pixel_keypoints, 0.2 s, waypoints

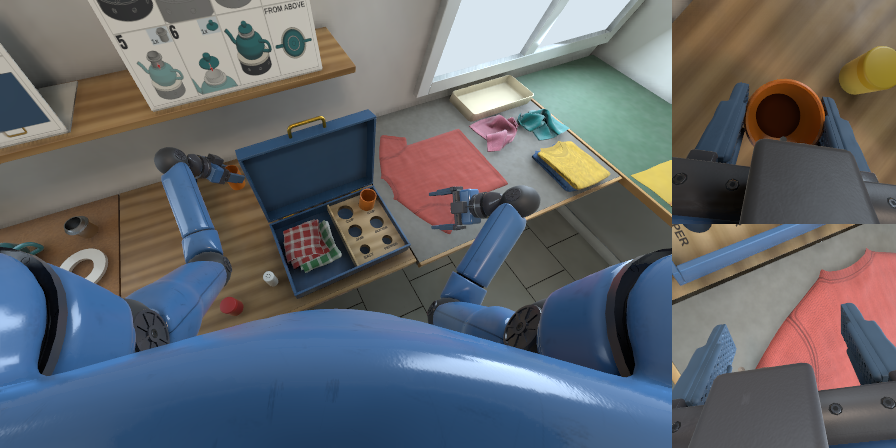R 312 -42 756, -53 5 85, -8 -100 1, 93. L -360 -174 851, 34 -5 94, 81 53 -26, 58. Base. Head 0 63. Camera 783, 0 -45 -89

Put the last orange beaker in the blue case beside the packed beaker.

R637472500 L363427472399442478386428475 B500500500
